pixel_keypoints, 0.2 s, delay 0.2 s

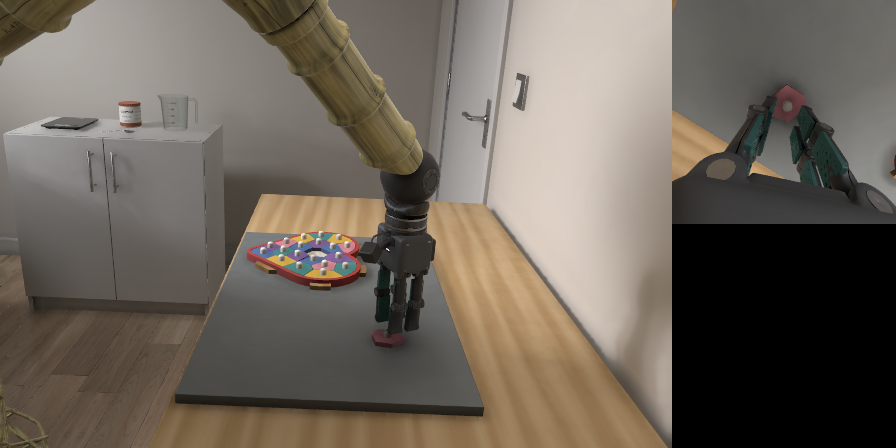R 98 146 960, -5 94 34, -40 -33 85, 30. Base. Camera 1310, 4 -94 -33

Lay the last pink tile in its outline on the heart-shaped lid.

R565542506566656505551635505 B500500500
